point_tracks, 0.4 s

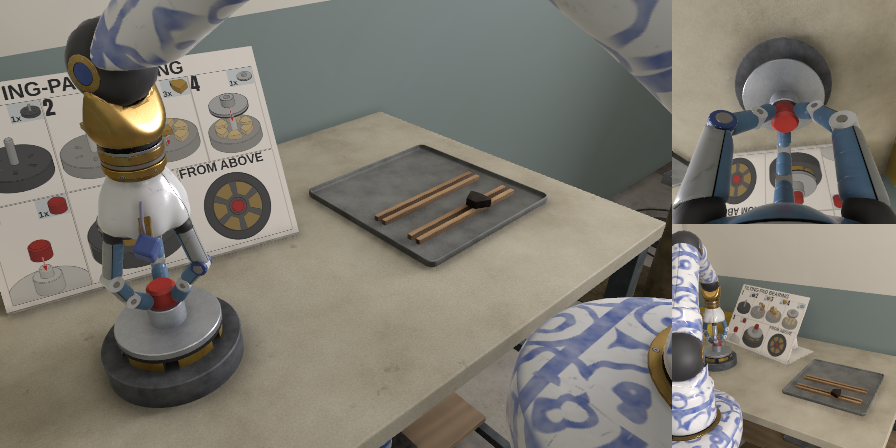R -193 71 610, -1 83 55, -98 -11 16, 26, tips 0 -19 145, 18 11 146, -19 11 146. Base. Camera 479, -3 -85 -53
0: (140.6, 193.1, 0.544)
1: (180.2, 289.5, 0.606)
2: (141.8, 284.1, 0.613)
3: (0.000, -0.019, 0.145)
4: (0.018, 0.011, 0.146)
5: (-0.019, 0.011, 0.146)
base: (0.000, 0.000, 0.000)

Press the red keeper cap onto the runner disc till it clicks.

0: (140.9, 191.4, 0.542)
1: (182.7, 288.5, 0.605)
2: (139.5, 282.4, 0.612)
3: (0.000, -0.022, 0.145)
4: (0.020, 0.012, 0.145)
5: (-0.022, 0.013, 0.146)
